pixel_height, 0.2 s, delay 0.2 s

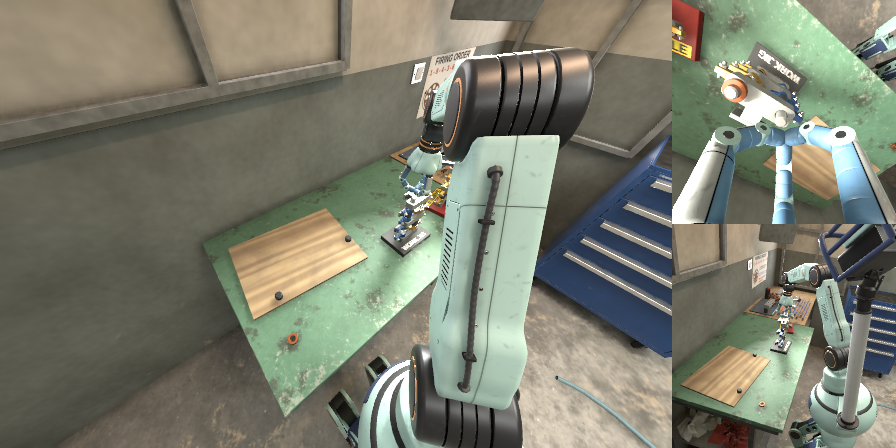R 253 452 568, -1 100 0, -74 -1 -67, 0, tips 0 -6 134, 6 4 134, -7 4 134. Base. Head -37 47. Camera 709, 0 73 69, 100 0 0

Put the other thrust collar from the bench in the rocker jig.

R409197249500499500511t500487500i510505498m491505498 B500500500
